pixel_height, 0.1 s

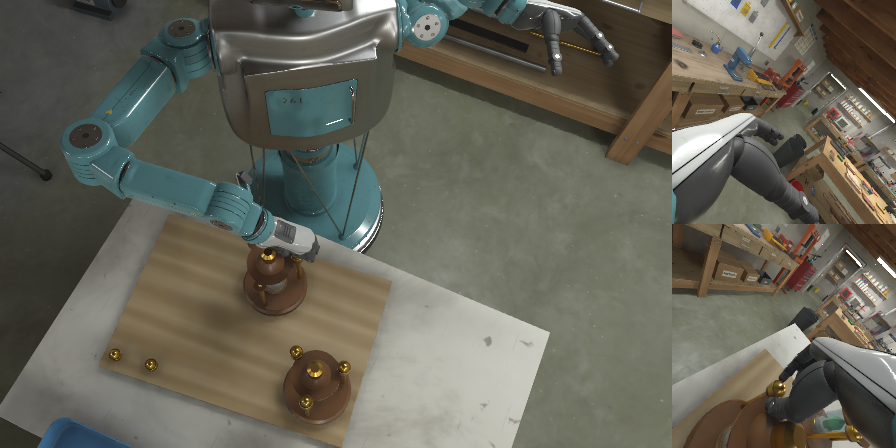R -71 1267 515, 0 100 0, 98 0 -19, 16, tips 15 25 124, 15 69 125, 6 43 74. L 410 937 720, 37 15 -92, -89 -23 -40, 96, tips 15 12 123, 21 -106 124, 4 -106 125. Camera 1437, 0 91 42, 100 0 0

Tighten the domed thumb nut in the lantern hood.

R296253170500500500494t500504500i500495500m500500500 L583062499500500500500
